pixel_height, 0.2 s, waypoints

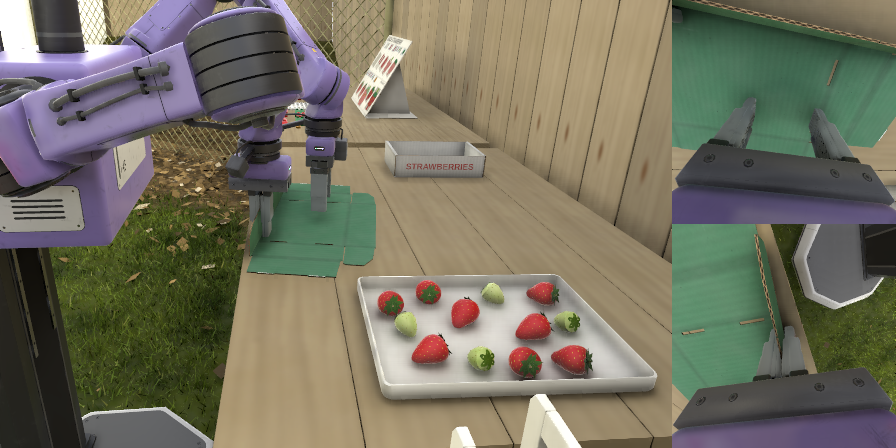R -116 350 832, 0 100 0, -100 0 7, 5. L -19 335 952, 0 100 1, 8 -1 100, 70. Camera 364, 1 38 93, 100 -3 0

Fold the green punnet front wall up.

R275228015500486500495 L344178057500486509460
